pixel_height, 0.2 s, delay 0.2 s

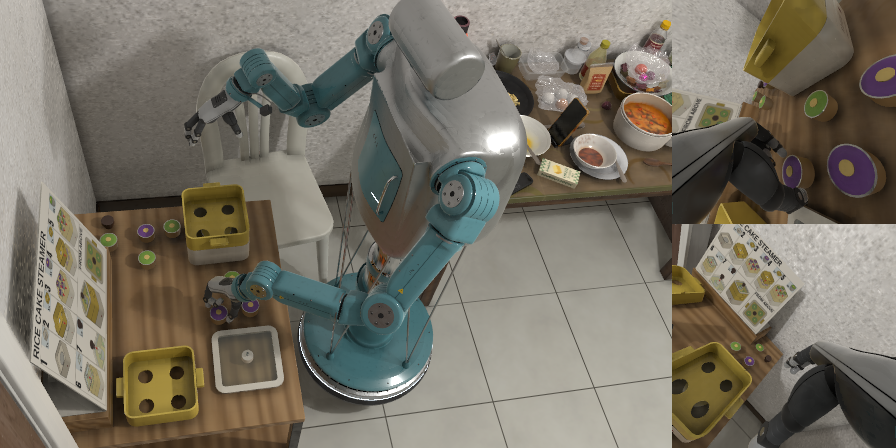R -143 1326 1171, 0 100 0, -96 0 -29, 96, tips 15 -12 123, 21 106 124, 4 106 125. L -108 1583 832, -15 95 -26, 82 -2 -57, 34, tips 15 -13 124, 15 -80 126, 6 -44 74. Base. Camera 1624, 9 81 57, 99 -12 0

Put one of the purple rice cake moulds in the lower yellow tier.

R215136298 L218312029500500500490t500494500i500509500m500500500
